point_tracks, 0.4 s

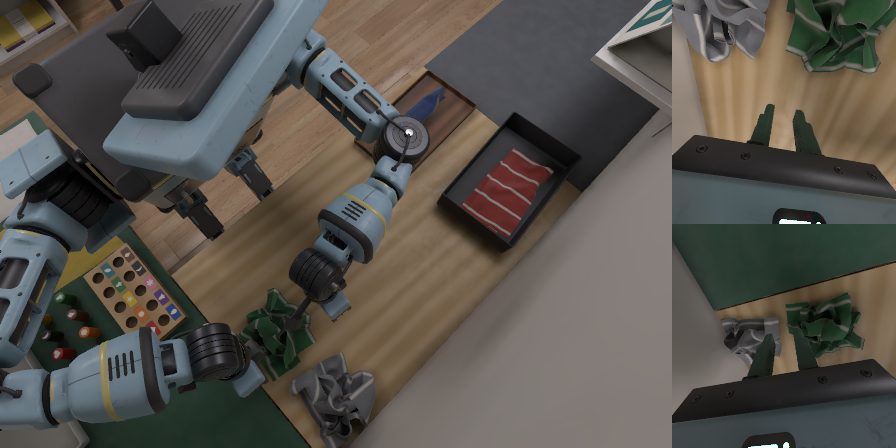R -162 297 790, 15 47 87, -64 -63 45, 27. L -13 176 864, 11 44 89, -62 -67 40, 27. Base. Camera 1004, 0 -33 -94
0: (232.5, 360.5, 0.685)
1: (261.2, 379.7, 0.779)
2: (248.6, 361.2, 0.800)
10: (321.5, 287.2, 0.757)
11: (322.5, 294.9, 0.874)
12: (335.7, 311.1, 0.855)
base: (0.000, 0.000, 0.000)

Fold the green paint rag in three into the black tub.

0: (214.0, 393.1, 0.686)
1: (241.0, 404.5, 0.786)
2: (229.2, 384.6, 0.803)
10: (305.7, 319.0, 0.770)
11: (305.5, 318.3, 0.889)
12: (317.4, 335.7, 0.873)
